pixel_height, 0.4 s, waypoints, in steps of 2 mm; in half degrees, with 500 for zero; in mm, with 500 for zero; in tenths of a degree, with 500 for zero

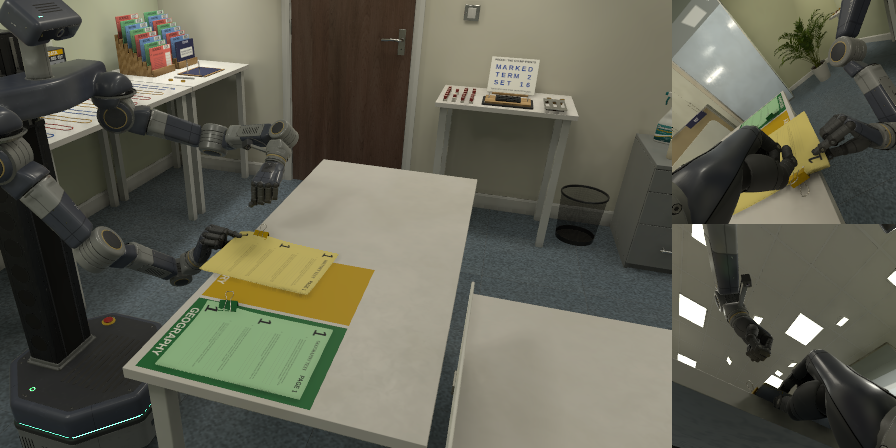R -256 724 1328, 97 -14 -22, -15 -99 -7, 0, tips 15 39 125, 16 53 126, 6 45 63, -10 43 56, -22 41 51. L -195 654 1365, -7 97 -23, 25 24 94, 0, tips 35 -65 102, 21 -42 63, 5 -40 64, -10 -37 59, -22 -37 54. Base. Camera 1490, 1 45 89, 100 -3 0

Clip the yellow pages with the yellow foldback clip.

R236237383t502521492i504479491m500500500r500500500l501499501 L259209418500500500500t500500500i500501500m500500500r500500500l500500500 B500500500
